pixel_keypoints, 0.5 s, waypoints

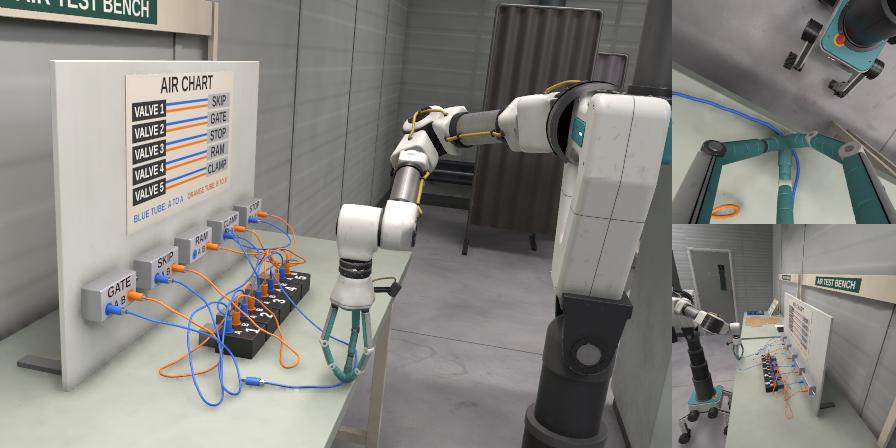R 20 285 1216, -7 96 26, -26 24 -94, 0, tips 0 -3 200, 4 4 201, -4 4 201. Base. Camera 607, 7 -96 -26

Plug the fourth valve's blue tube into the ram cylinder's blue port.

R516629519515705533508725505t500521490i472483485m527483485 B500500500
